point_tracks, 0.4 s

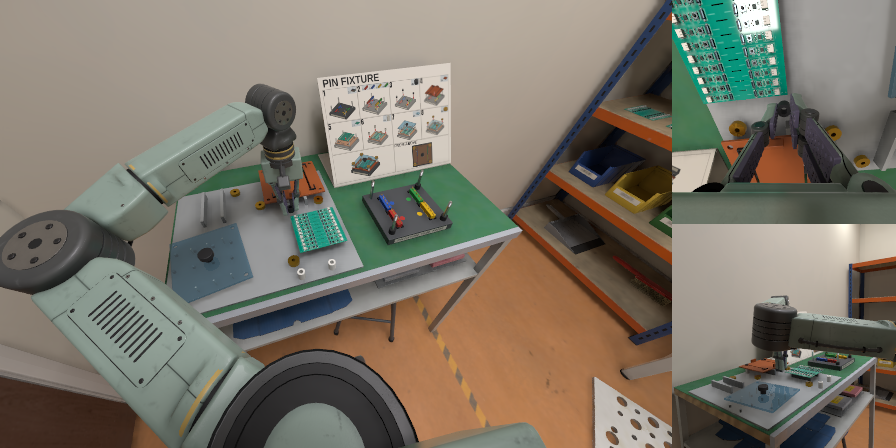R -118 -51 643, 0 66 75, -98 15 -13, 15. Base. Camera 503, 0 -67 -74
0: (281.3, 164.0, 0.553)
1: (295.8, 202.3, 0.645)
2: (282.1, 204.2, 0.641)
base: (0.000, 0.000, 0.000)

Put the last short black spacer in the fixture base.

0: (297.4, 133.2, 0.512)
1: (307.3, 178.8, 0.604)
2: (299.2, 180.6, 0.600)
